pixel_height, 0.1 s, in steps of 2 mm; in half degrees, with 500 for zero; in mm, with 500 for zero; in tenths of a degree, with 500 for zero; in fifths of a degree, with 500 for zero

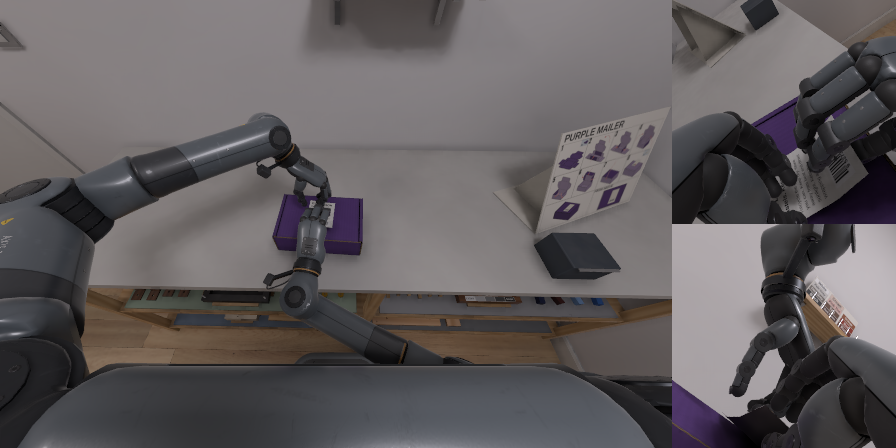R -55 493 361, 16 50 85, 7 -86 50, 19, tips 17 29 124, 25 65 124, 6 65 125, -14 66 121. L -70 487 417, -11 99 -9, -99 -11 -3, 22, tips 17 -28 124, 25 -66 124, 6 -67 125, -14 -67 121. Base. Head 0 55. Camera 1406, 0 82 57, 100 0 0

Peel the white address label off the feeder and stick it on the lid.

R315219456500500500501t500500500i500500500m500500500r500500500 L311205452500500500501t500500500i500500500m500500499r500500500 B500500500 E499500
